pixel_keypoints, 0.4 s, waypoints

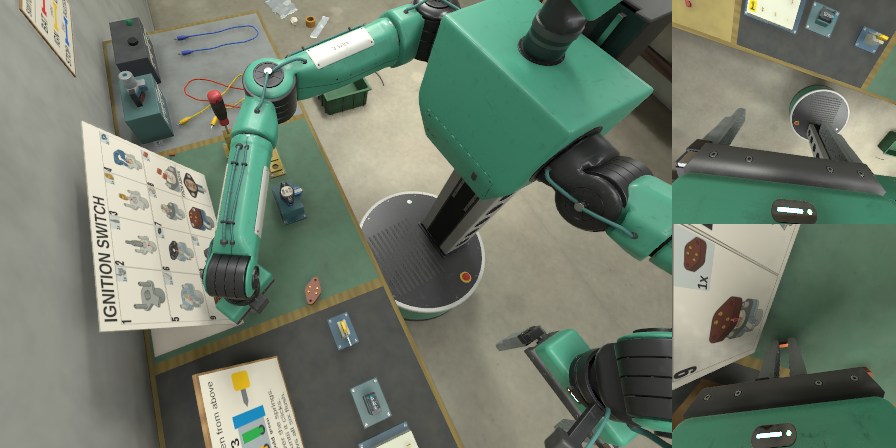R -180 178 739, -3 44 90, 58 -72 37, 13. L 281 226 467, -3 44 90, -49 -79 37, 110. Base. Camera 765, 3 -44 -90

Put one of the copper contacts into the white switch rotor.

R406566478414600482422584480 L759735500665673500730806500 B500500500
